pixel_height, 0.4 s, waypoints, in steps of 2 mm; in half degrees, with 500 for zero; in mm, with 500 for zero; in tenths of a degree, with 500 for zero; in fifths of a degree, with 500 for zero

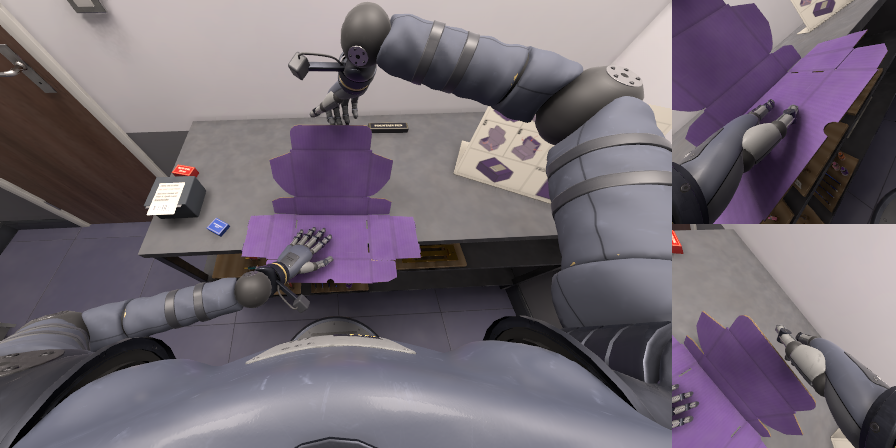R 11 361 453, 7 98 -20, -29 21 93, 0, tips 65 96 79, 23 81 105, 5 84 111, -13 79 106, -32 69 91. L -74 640 220, 20 97 12, -44 20 -87, 49, tips 68 -87 86, 34 -145 94, 5 -158 97, -23 -148 93, -50 -124 82. Base. Head -3 60. Camera 1407, 0 87 50, 100 0 0

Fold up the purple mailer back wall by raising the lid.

R339118541500500500500t500500500i500500500m500500500r500500500l500500500 L310267380495500501499t500500500i500499499m501502503r498510511l500500500 B500500500 E500500
